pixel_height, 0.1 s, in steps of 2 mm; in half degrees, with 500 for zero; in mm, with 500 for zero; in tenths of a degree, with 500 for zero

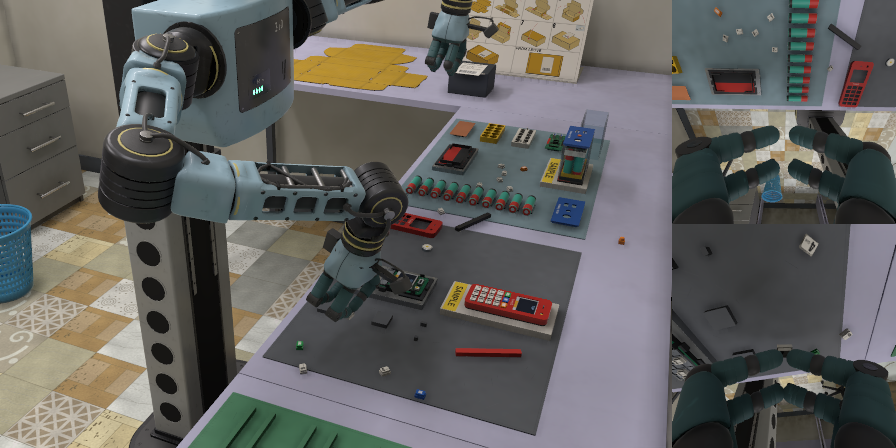R 6 632 896, -23 96 17, -59 0 -81, 2, tips 19 -8 110, 19 10 110, -19 6 108, -19 -7 108. L 223 442 1465, -11 99 5, -39 0 -92, 7, tips 19 12 109, 19 -12 109, -19 -12 109, -19 12 109. Base. Camera 1492, 0 48 88, 100 0 0

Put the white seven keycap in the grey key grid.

R346278433501491501498t500503499i500496498m500499499r500501499 L442075525500500500499t500500500i500500500m500500500r500500500
